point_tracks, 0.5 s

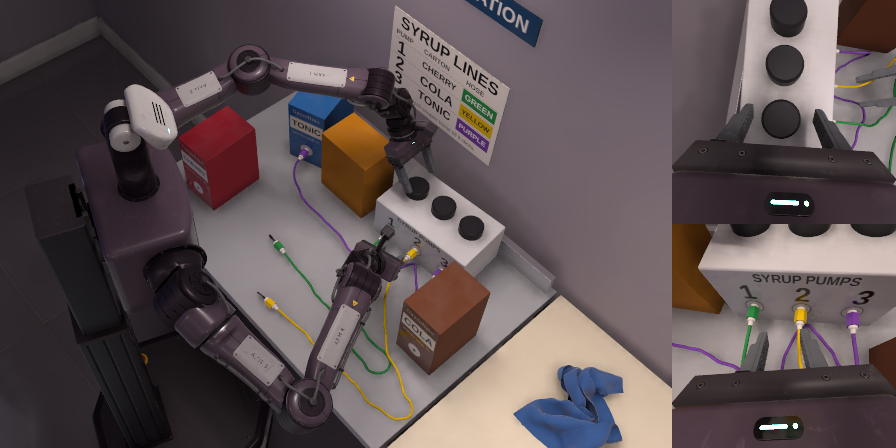R 132 73 1930, 40 -12 91, 83 46 -30, 40. L 202 -112 1952, 33 79 51, -70 57 -43, 78. Base. Camera 1704, 2 -58 -81
0: (372.1, 261.6, 1.821)
1: (379.3, 247.6, 1.939)
2: (400.8, 259.6, 1.921)
10: (404.1, 134.9, 1.891)
11: (405.0, 188.1, 1.931)
12: (431.4, 166.1, 1.973)
base: (0.000, 0.000, 0.000)

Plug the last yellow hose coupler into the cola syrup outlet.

0: (350.7, 275.2, 1.793)
1: (345.2, 259.3, 1.912)
2: (370.0, 264.8, 1.906)
10: (404.1, 135.0, 1.891)
11: (405.1, 188.1, 1.931)
12: (431.4, 166.2, 1.973)
